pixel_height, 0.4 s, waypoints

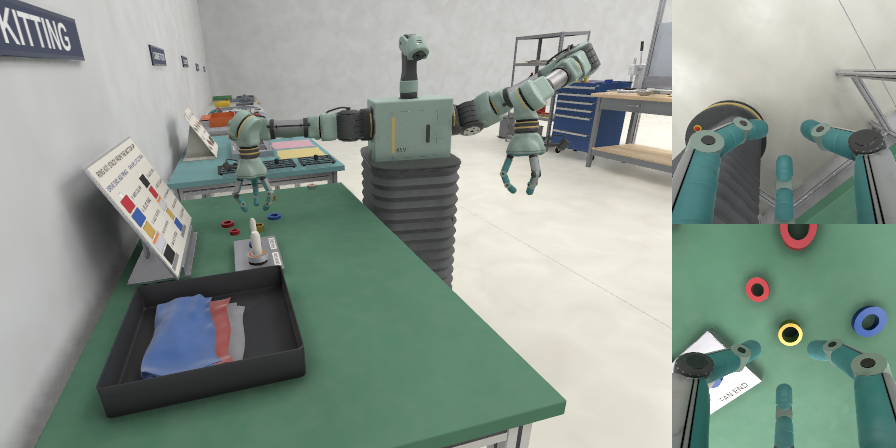R -266 391 1184, 0 100 0, 81 0 59, 52, tips 0 -34 147, 29 17 147, -29 17 147. L 501 341 1072, 1 99 -17, 6 -17 -98, 38, tips 0 27 146, 23 -13 146, -23 -13 146. Base. Camera 481, -2 37 93, 100 5 0

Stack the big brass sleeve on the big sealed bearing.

R256212062500500500499i500500500m500500500 L523187140500500500501t500501500i500500500m500500500 B500500500
